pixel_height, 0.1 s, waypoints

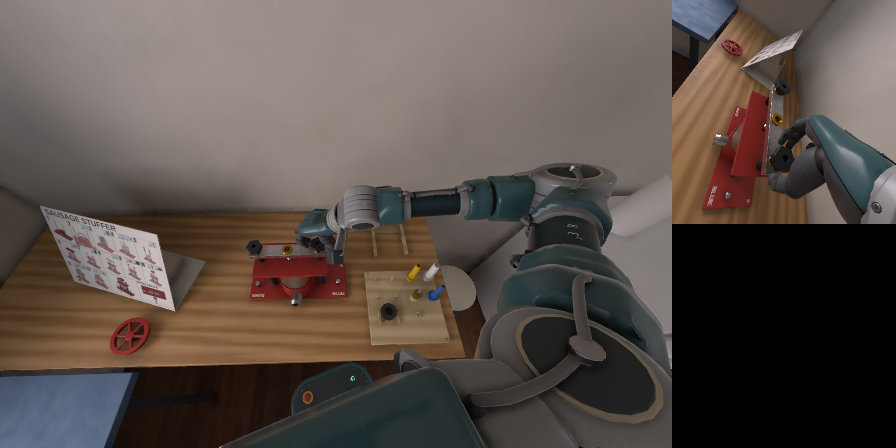R -51 563 311, 2 100 4, -94 0 33, 46, tips 15 16 124, 24 77 125, 6 78 125, -10 41 66, -22 39 59. Base. Camera 839, 0 83 56, 100 0 0

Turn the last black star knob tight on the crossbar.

R317243278500453502499i500500500m500500500r500500499l500500500 B500500500
